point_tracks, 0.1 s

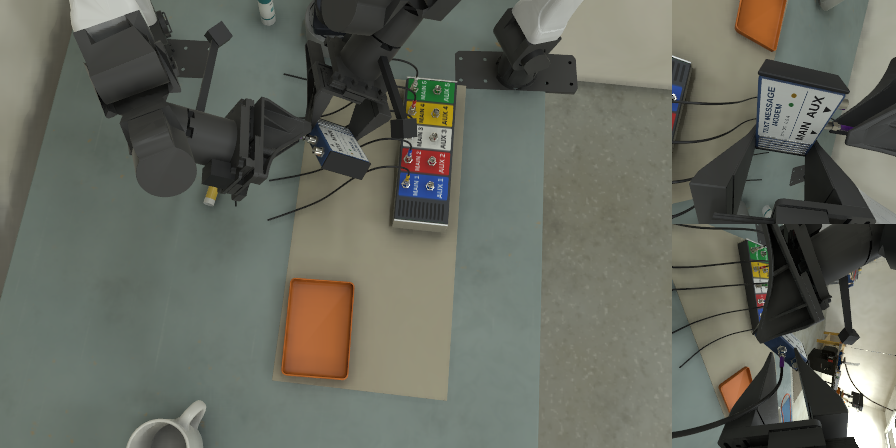R -48 -115 776, 85 18 50, 53 -32 -78, 27. L -9 -115 830, -51 57 65, -85 -20 -50, 60. Camera 929, -1 -29 -96
0: (202.7, 103.2, 0.716)
1: (286.7, 137.9, 0.795)
2: (305.1, 121.3, 0.758)
10: (378.7, 69.0, 0.752)
11: (301.5, 127.0, 0.810)
12: (353.1, 143.0, 0.850)

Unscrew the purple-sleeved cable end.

0: (205.3, 105.9, 0.718)
1: (290.2, 132.0, 0.797)
2: (305.3, 131.8, 0.761)
10: (378.7, 69.0, 0.752)
11: (304.9, 128.0, 0.813)
12: (350.0, 142.0, 0.847)
